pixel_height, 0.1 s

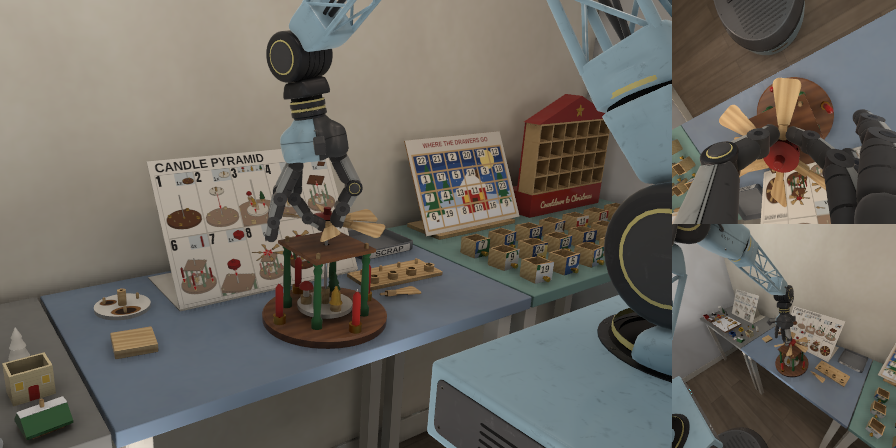R -8 320 1046, 18 98 -5, -98 18 -10, 6, tips 0 -18 175, 30 98 175, 0 12 177, -30 95 176. Camera 534, 1 30 95, 100 -3 0

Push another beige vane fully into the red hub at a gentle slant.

R325216213499501500494t500512496i500501500m500483492r500500500
